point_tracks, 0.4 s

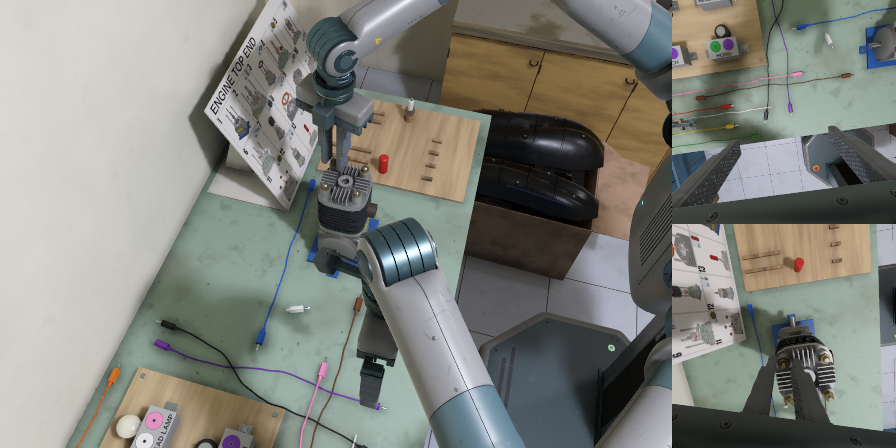R -3 -121 1164, 0 58 82, 84 45 -31, 22. L 64 183 879, 0 58 82, 28 -78 55, 128. Base. Camera 1924, 0 -58 -82
0: (333.4, 111.7, 1.066)
1: (324.0, 153.5, 1.171)
2: (342.8, 162.8, 1.158)
10: (386.4, 314.3, 0.781)
11: (392.4, 308.1, 0.920)
12: (367.2, 402.5, 0.838)
base: (0.000, 0.000, 0.000)

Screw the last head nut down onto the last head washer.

0: (332.9, 111.5, 1.067)
1: (321.3, 161.7, 1.160)
2: (344.4, 154.2, 1.170)
10: (386.3, 314.2, 0.781)
11: (392.2, 308.0, 0.920)
12: (367.1, 402.3, 0.838)
